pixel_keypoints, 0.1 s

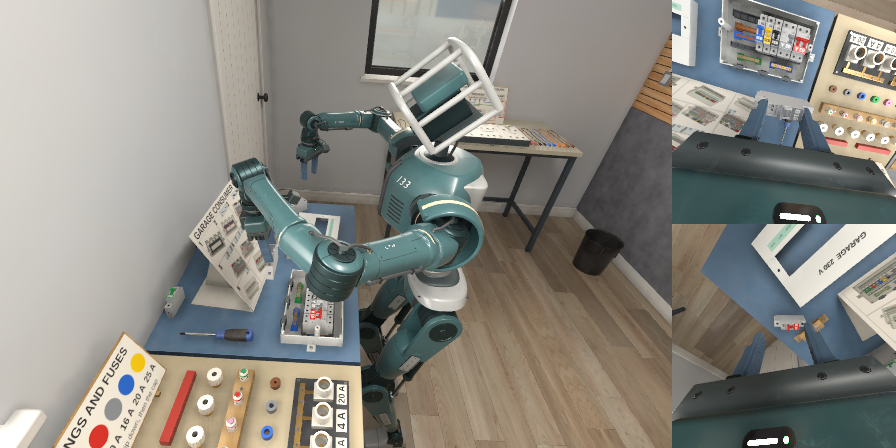R -104 -197 1390, -6 81 58, -53 46 -71, 54. L -162 65 877, 11 81 57, -1 58 -82, 44. Base. Camera 847, 6 -81 -58

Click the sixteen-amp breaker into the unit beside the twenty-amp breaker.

R473380500 L438471522442542521453524509 B500500500
